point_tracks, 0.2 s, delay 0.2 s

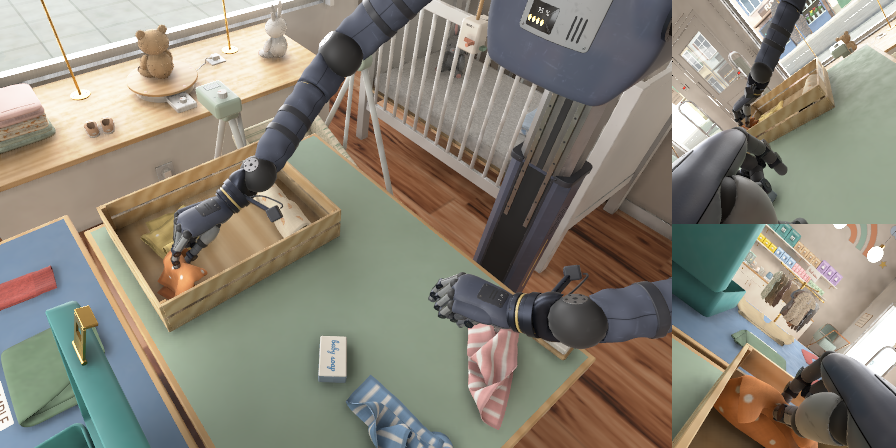R -292 74 921, -40 81 42, -67 6 -74, 0, tips 16 52 123, 16 69 125, 6 46 63, -10 43 56, -22 42 51. L 196 148 816, -33 48 81, 75 66 -8, 30, tips 15 -15 125, 15 -78 126, 6 -43 74, -10 -40 66, -22 -39 59. Base. Camera 1604, 3 -69 -72
0: (204.0, 210.2, 0.870)
1: (191.4, 259.9, 0.928)
2: (182.2, 261.0, 0.914)
3: (0.016, 0.052, 0.123)
4: (0.016, 0.069, 0.125)
5: (0.006, 0.046, 0.063)
6: (-0.010, 0.043, 0.056)
7: (-0.022, 0.042, 0.051)
10: (488.8, 282.3, 0.718)
11: (458.6, 317.9, 0.814)
12: (436.5, 298.4, 0.818)
13: (0.015, -0.015, 0.125)
14: (0.015, -0.078, 0.126)
15: (0.006, -0.043, 0.074)
16: (-0.010, -0.040, 0.066)
17: (-0.022, -0.039, 0.059)
base: (0.000, 0.000, 0.000)

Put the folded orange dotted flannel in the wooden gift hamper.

0: (207.7, 213.3, 0.881)
1: (203.8, 260.0, 0.952)
2: (194.7, 262.4, 0.938)
3: (0.017, 0.068, 0.116)
4: (0.018, 0.051, 0.120)
5: (0.006, 0.045, 0.063)
7: (-0.021, 0.041, 0.052)
10: (488.8, 282.3, 0.718)
11: (458.5, 317.8, 0.814)
12: (436.4, 298.3, 0.818)
13: (0.015, -0.015, 0.124)
15: (0.006, -0.044, 0.074)
17: (-0.021, -0.039, 0.059)
